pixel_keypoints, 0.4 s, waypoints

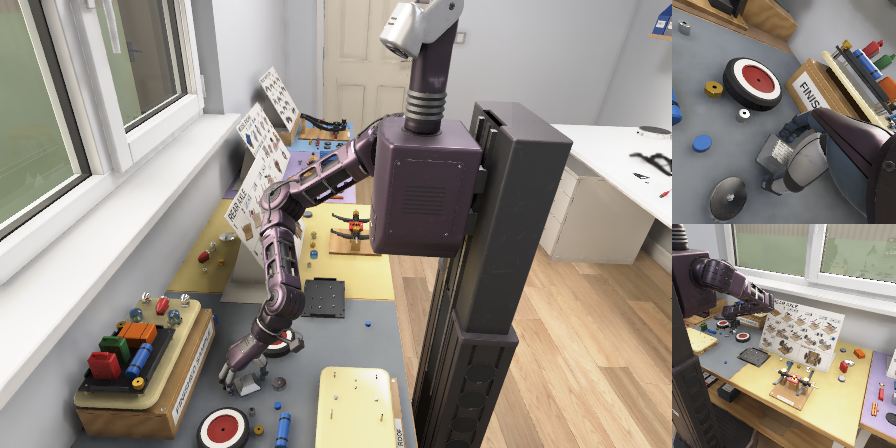R -188 335 848, -4 87 50, -89 20 -42, 55, tips 12 5 104, 20 73 106, 5 73 105, -8 34 55, -18 33 50. Base. Camera 734, 3 -86 -50

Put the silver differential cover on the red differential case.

R406674501427726500395743503t500506500i500496500m500496501r500500499l501500499 B500500500
